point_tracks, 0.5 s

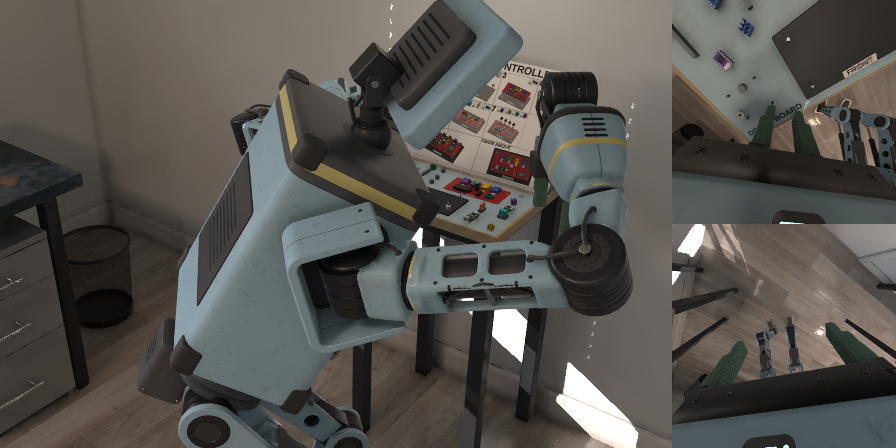R 352 -13 1381, 0 88 48, 12 48 -87, 110. L 110 -118 2067, 2 88 47, 12 47 -88, 25. Base. Camera 1757, 0 -88 -48
0: (560.4, 147.3, 1.323)
1: (537.9, 197.0, 1.438)
2: (565.5, 234.6, 1.325)
10: (380.6, 128.5, 2.010)
11: (381.8, 178.3, 2.048)
12: (378.7, 170.6, 2.087)
base: (0.000, 0.000, 0.000)

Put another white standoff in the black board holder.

0: (560.5, 147.5, 1.323)
1: (538.0, 197.2, 1.438)
2: (565.6, 234.7, 1.325)
10: (373.7, 130.1, 2.025)
11: (374.6, 179.5, 2.063)
12: (371.7, 171.8, 2.102)
